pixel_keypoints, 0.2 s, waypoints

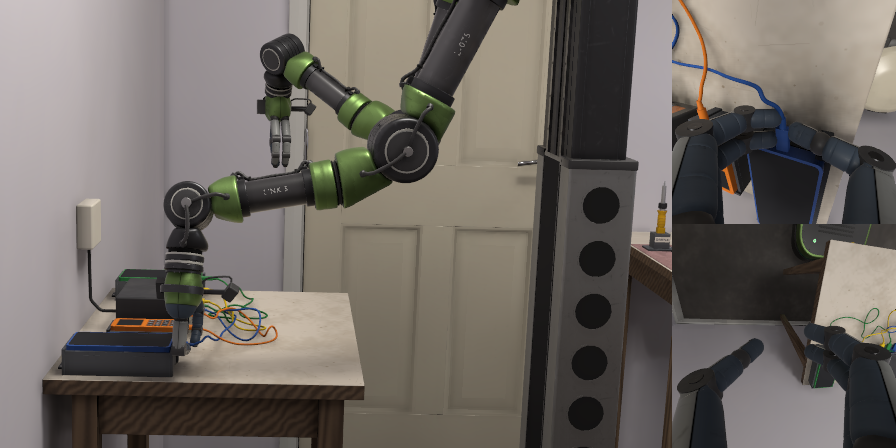R -129 -143 2305, 0 100 1, 21 1 -98, 40, tips 0 -29 145, 12 28 147, -12 28 147. L -239 201 1667, -3 85 53, -6 52 -85, 6, tips 0 12 128, 12 -10 129, -12 -12 130. Base. Camera 1347, 3 -98 -17

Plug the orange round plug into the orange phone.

R441322500439404501443402499t500500500i500500500m500500500 L347594500350691501351678499t500502500i500497500m500499499 B500500500
